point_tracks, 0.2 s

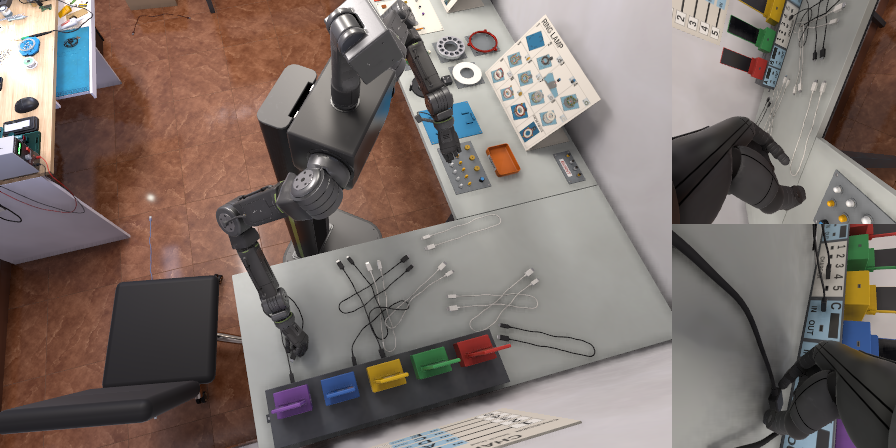R -134 418 1248, -24 89 40, 94 31 -13, 15, tips 13 20 104, 13 59 105, 5 36 62, -9 33 55, -18 33 50. L 389 -236 1319, 44 33 84, -2 -93 38, 16, tips 13 -19 105, 13 -59 105, 5 -36 62, -8 -34 55, -18 -33 50. Base. Camera 2103, -1 -38 -93
0: (301.2, 322.4, 1.200)
1: (288.8, 349.3, 1.251)
2: (298.7, 353.1, 1.246)
3: (0.013, 0.020, 0.104)
4: (0.013, 0.059, 0.105)
5: (0.005, 0.036, 0.062)
6: (-0.009, 0.033, 0.055)
7: (-0.018, 0.033, 0.050)
10: (440.9, 136.3, 1.218)
11: (447.4, 150.1, 1.325)
12: (448.8, 159.0, 1.312)
13: (0.013, -0.019, 0.105)
14: (0.013, -0.059, 0.105)
15: (0.005, -0.036, 0.062)
16: (-0.008, -0.034, 0.055)
17: (-0.018, -0.033, 0.050)
base: (0.000, 0.000, 0.000)

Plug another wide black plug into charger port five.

0: (301.1, 322.4, 1.201)
1: (288.7, 349.1, 1.252)
2: (298.8, 353.0, 1.247)
5: (0.005, 0.036, 0.061)
10: (441.0, 136.3, 1.219)
11: (447.4, 150.0, 1.326)
12: (448.8, 158.9, 1.312)
14: (0.012, -0.059, 0.105)
15: (0.005, -0.037, 0.062)
